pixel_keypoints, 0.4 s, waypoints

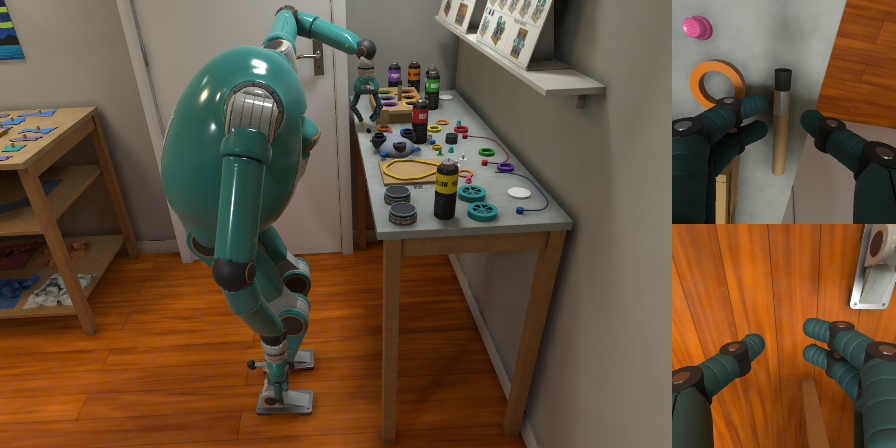R -158 489 1388, 3 86 50, -3 -50 86, 30, tips 0 -24 145, 12 23 147, -12 23 147. L 111 -387 1745, 4 86 51, -99 12 -11, 25, tips 0 22 145, 12 -21 147, -12 -20 146. Base. Camera 1435, -4 -86 -51

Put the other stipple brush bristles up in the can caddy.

R441706500444759503445743497t500500500i500500500m500500500 L529299509524349509534348508t500499500i500501500m500500500 B500500500
